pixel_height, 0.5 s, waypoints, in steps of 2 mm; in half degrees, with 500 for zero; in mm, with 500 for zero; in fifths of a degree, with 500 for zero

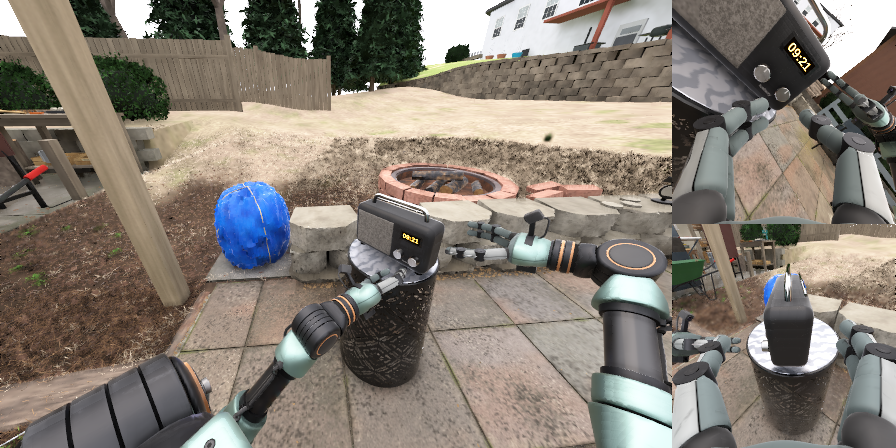R 303 281 449, -69 21 69, 71 0 70, 121, tips 0 -70 145, 12 68 147, -12 68 147. L 142 371 427, 77 0 64, 45 -70 -55, 34, tips 0 26 145, 12 -25 147, -12 -25 146. Head 40 28. Camera 897, 0 47 88, 100 0 0

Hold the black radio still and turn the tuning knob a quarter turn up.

R441235302500498500486t500507500i500492500m500492500 L393274263500500500499t500500500i500500500m500500500
